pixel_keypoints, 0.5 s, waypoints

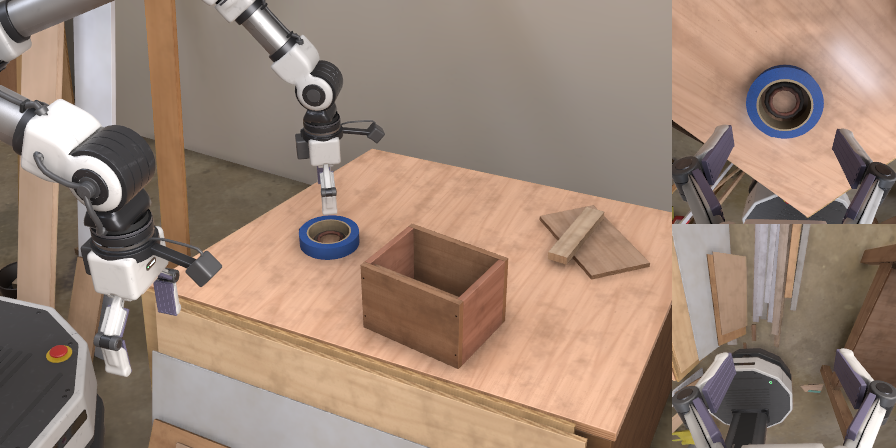R -209 129 1057, 5 84 54, -35 52 -78, 96. L -16 -46 1714, 6 84 54, 10 54 -84, 96. Camera 986, -5 -84 -54

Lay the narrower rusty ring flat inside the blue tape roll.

done
